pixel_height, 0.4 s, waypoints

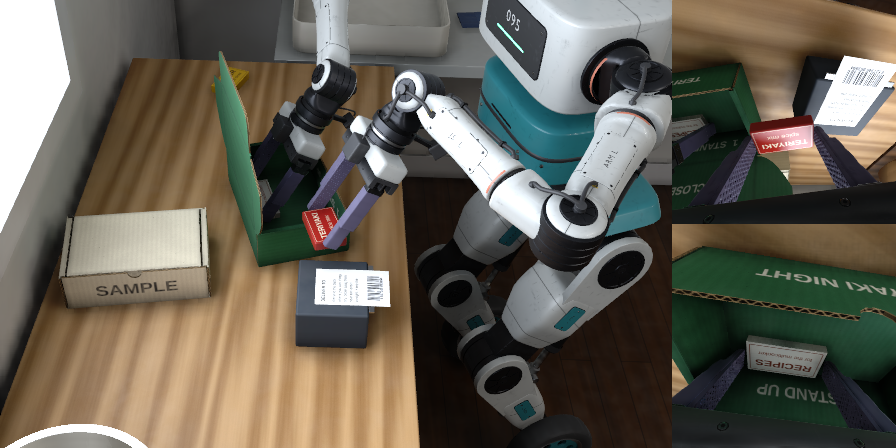R -110 1000 1210, -51 85 -15, 29 0 -96, 107. L 10 899 1022, -51 85 -15, 29 0 -96, 79. Base. Camera 1024, 2 66 75, 100 -3 0

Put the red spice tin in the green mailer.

R256156105500501499503 L324221125500500500495 B500500500
